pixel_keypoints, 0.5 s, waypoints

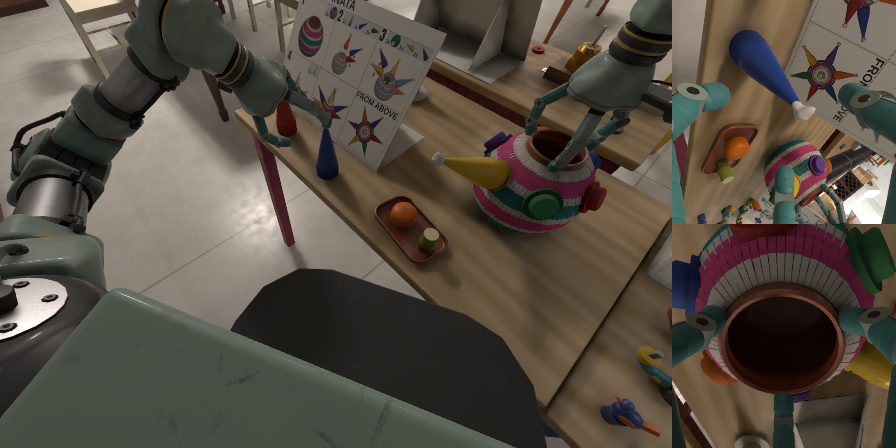R 387 -137 496, 1 56 83, -100 3 -1, 89, tips 0 -54 147, 45 26 147, -45 25 147. L -63 -200 547, 52 18 84, -11 -96 27, 90, tips 0 53 147, 46 -26 146, -47 -26 147. Base. Head 20 56. Camera 511, 0 -56 -83

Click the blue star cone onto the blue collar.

R775280500741373515697390485t499515499i483488498m519489497 L438331612475345587480405598t500492500i493503500m506503500 B500500500
